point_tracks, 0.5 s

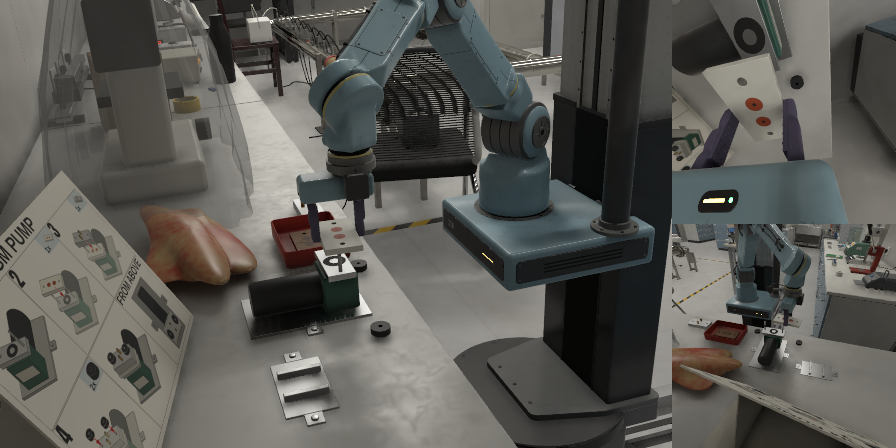R 29 5 1038, 8 91 40, 98 -14 12, 53. Camera 570, -8 -91 -40
0: (348.9, 147.8, 0.990)
1: (330.1, 230.0, 1.033)
2: (379.1, 223.1, 1.042)

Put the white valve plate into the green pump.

0: (341.3, 141.8, 1.044)
1: (326.9, 220.2, 1.086)
2: (366.7, 213.3, 1.099)
